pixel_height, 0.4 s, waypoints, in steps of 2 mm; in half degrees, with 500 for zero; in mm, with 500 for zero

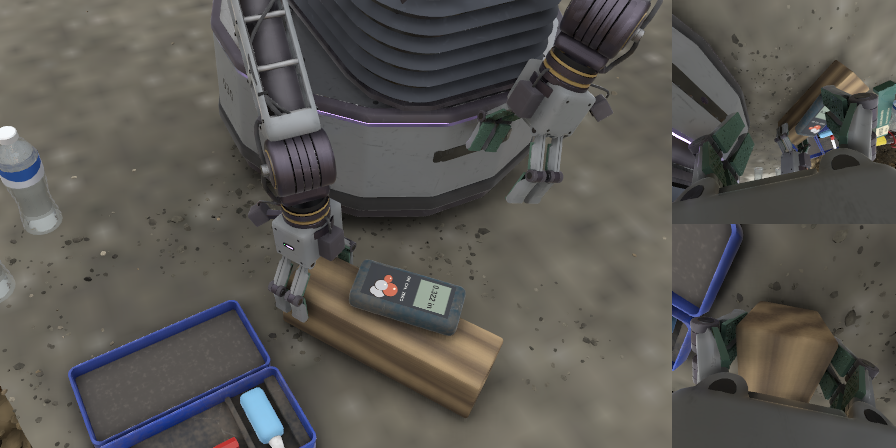R 5 791 578, 11 99 -7, 61 -1 80, 95. L 252 620 653, -31 94 -13, 36 -1 -93, 96. Camera 853, 3 75 66, 100 -4 0

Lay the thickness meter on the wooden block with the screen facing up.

R304287032498530499483 L502169116
